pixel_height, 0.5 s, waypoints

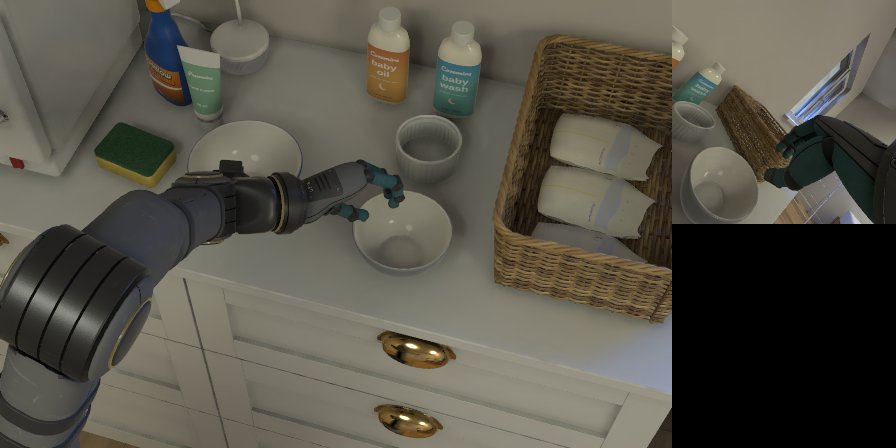R 33 846 657, 52 83 21, 79 -55 25, 25, tips 13 20 105, 18 58 106, 3 58 105. Camera 998, -1 80 60, 100 1 0

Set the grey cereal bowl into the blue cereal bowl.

R352222109495494503501t500500500i500500500m500500501
